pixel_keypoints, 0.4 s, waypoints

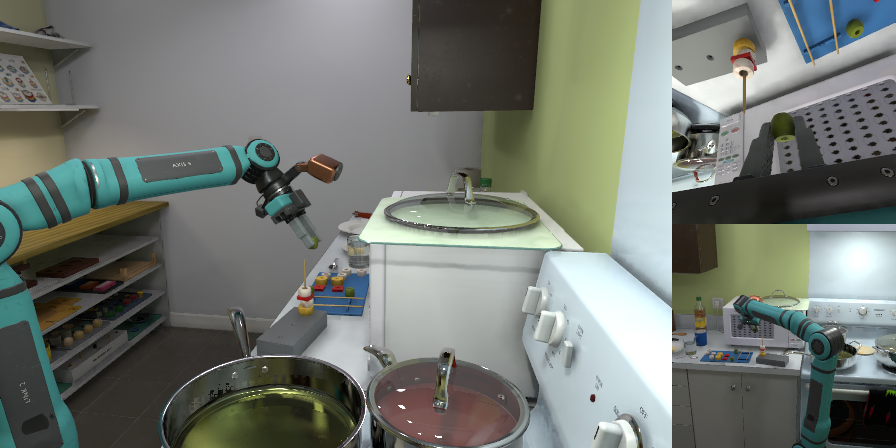R -55 38 1109, 57 82 -6, 40 -22 89, 24. Base. Camera 491, -2 -97 -23

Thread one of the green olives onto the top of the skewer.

R436462459464529463472523459 B500500500
